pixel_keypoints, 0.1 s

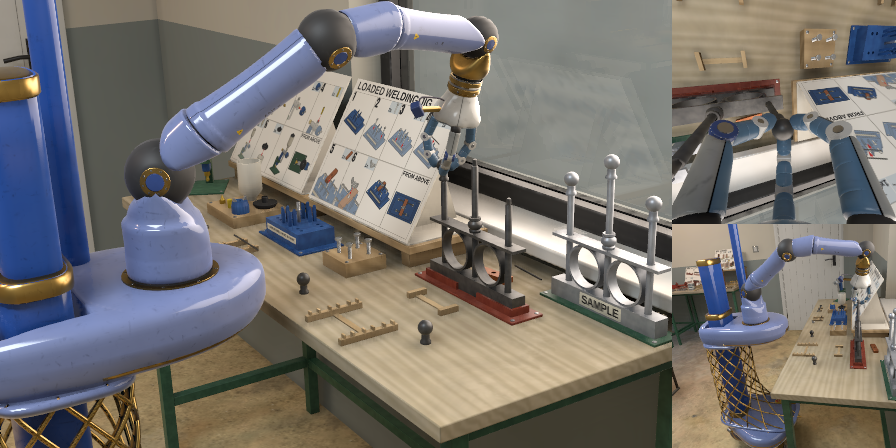R 202 -112 1851, -18 86 49, 7 -48 87, 19, tips 0 -18 146, 14 8 145, -15 9 145. Base. Camera 710, -5 -95 -31

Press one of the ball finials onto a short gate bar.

R621325501606417504606409497t500521489i478485485m523483484 B500500500
